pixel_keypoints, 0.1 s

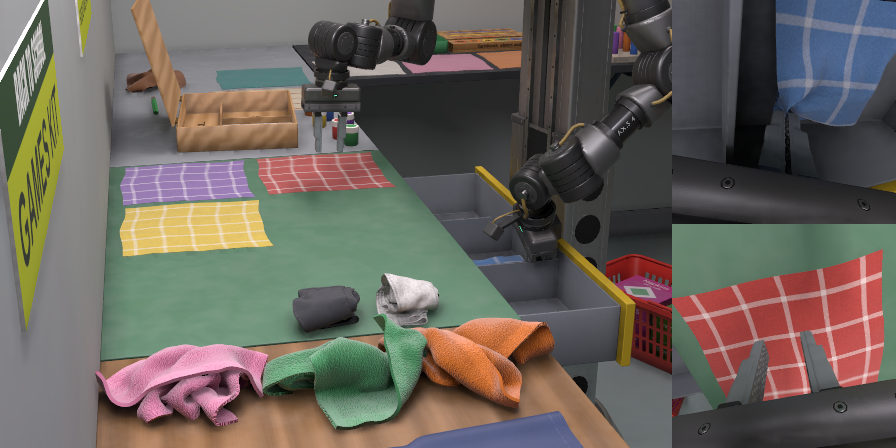R -14 -157 2065, -4 94 33, -98 3 -18, 33. L 358 83 1888, 9 74 66, -17 -64 75, 2. Base. Camera 1437, -1 -94 -34

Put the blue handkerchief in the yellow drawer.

L697498500693565499696575502 B500500500
